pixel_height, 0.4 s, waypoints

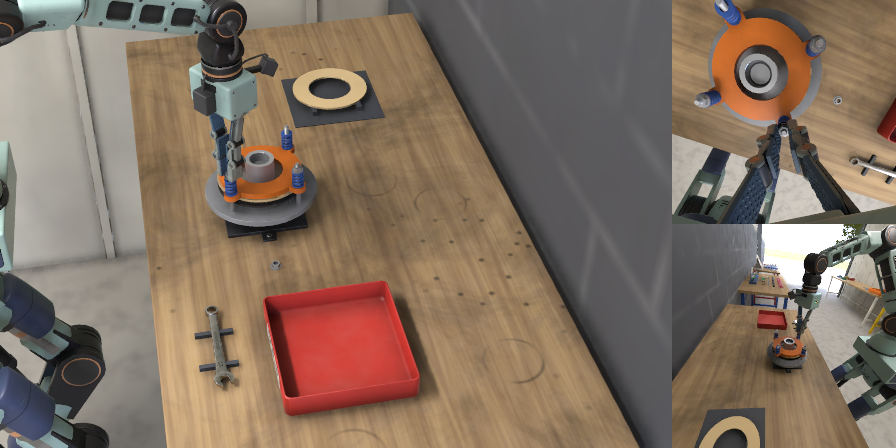R -185 1087 1498, -1 100 1, 73 1 -69, 13. Base. Camera 1231, 0 63 78, 100 1 0

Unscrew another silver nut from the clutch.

R228164146501390499495 B500500500
